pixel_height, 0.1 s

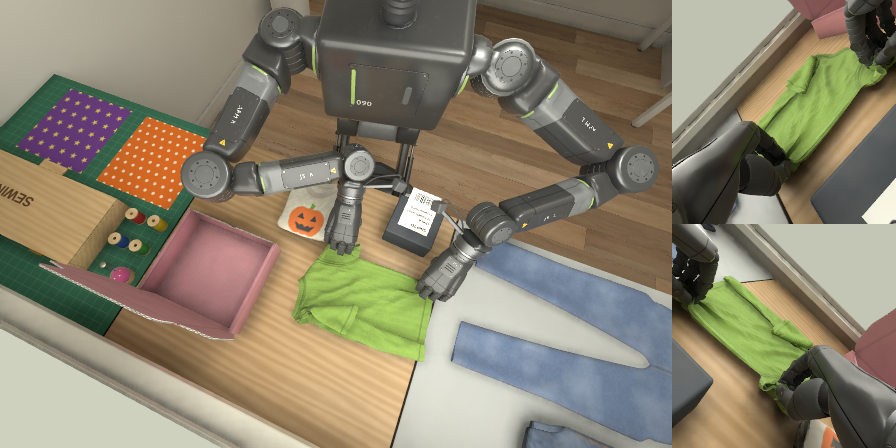R 23 739 236, -3 99 -12, -23 -12 -97, 0, tips 17 51 120, 18 62 127, 4 54 124, -12 51 122, -28 53 109. L 208 752 139, -8 99 -9, 66 12 74, 0, tips 17 -51 119, 16 -62 127, 3 -54 124, -13 -50 122, -27 -52 109. Base. Camera 779, -1 93 37, 100 1 0

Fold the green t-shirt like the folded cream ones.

R346245057504499499500t502522487i502474490m501493496r500501500l500500500 L423283036503497498500t502480488i504526490m501508496r500500500l500500500 B500500500
